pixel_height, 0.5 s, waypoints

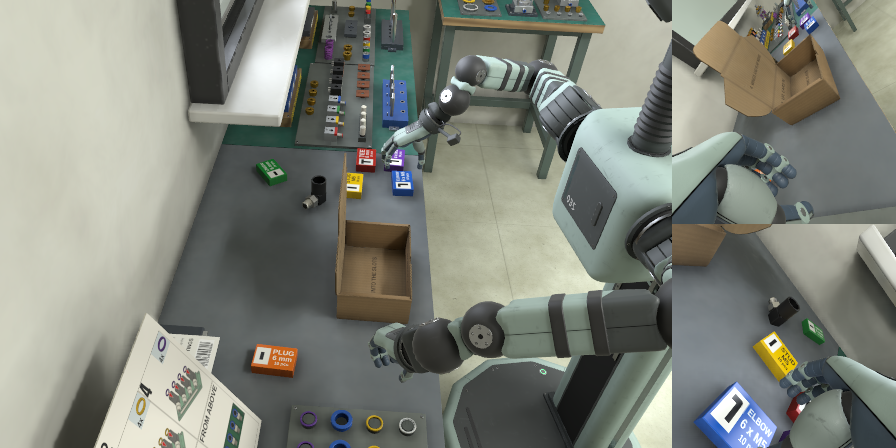R 192 869 1228, -1 100 0, -100 -1 2, 66, tips 12 0 104, 17 78 105, 3 79 105, -10 79 102. L 122 807 587, 1 100 1, 45 0 -89, 24, tips 13 -21 104, 17 -58 105, 4 -58 105, -10 -58 102. Base. Camera 936, 2 66 76, 100 -3 0

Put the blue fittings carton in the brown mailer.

R402181015500500500499t500501500i500500500m500500500r500499500 L396366129500500500501t500500500i500500500m500501500
